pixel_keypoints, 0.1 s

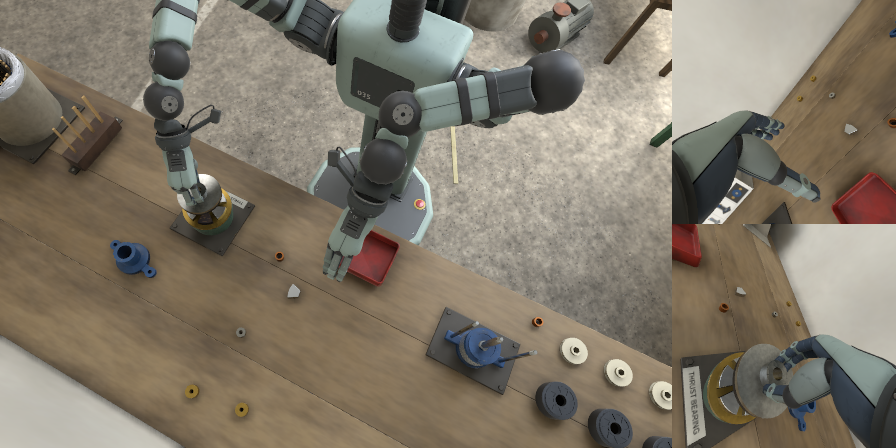R -299 -72 936, -3 39 92, 13 92 -38, 26, tips 13 19 104, 20 59 105, 5 58 105, -8 36 47. L 10 44 794, -3 38 92, 47 -81 35, 81, tips 13 10 103, 18 -89 104, 3 -89 105, -11 -90 102. Base. Camera 994, 3 -38 -92

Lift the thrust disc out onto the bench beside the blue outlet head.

R332401493350435491350455497t503525491i498486496m500489496r500500500 L508497500517501500491570500 B500500500
